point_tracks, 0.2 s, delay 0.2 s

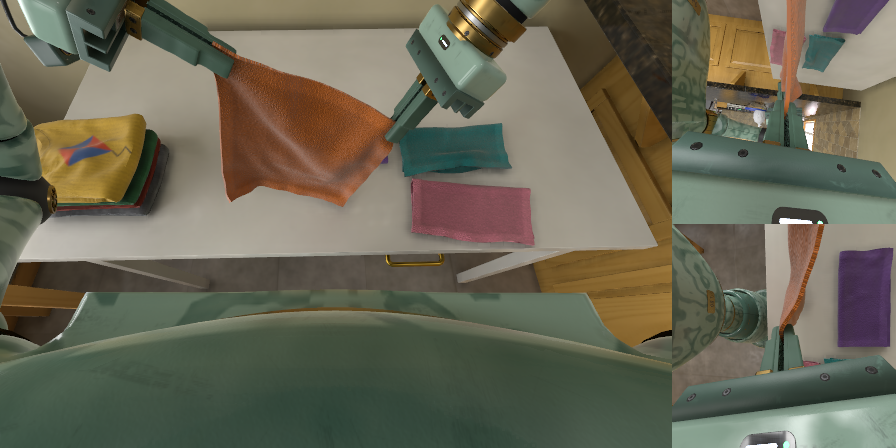R 80 -128 341, -46 49 74, -20 -87 45, 3. L -118 -169 255, 80 26 54, 9 -95 31, 3. Base. Head 0 69. Camera 1292, 0 -36 -93
0: (469.3, 37.6, 0.251)
1: (396.3, 135.1, 0.336)
2: (391.2, 123.3, 0.346)
10: (54.1, -38.9, 0.191)
11: (222.2, 49.2, 0.259)
12: (216.9, 65.8, 0.252)
base: (0.000, 0.000, 0.000)
head: (0.002, 1.200)

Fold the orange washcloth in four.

0: (497.3, 15.5, 0.203)
1: (422.0, 134.1, 0.304)
2: (418.2, 122.0, 0.312)
10: (79.1, 52.0, 0.229)
11: (222.7, 89.3, 0.275)
12: (219.1, 103.6, 0.268)
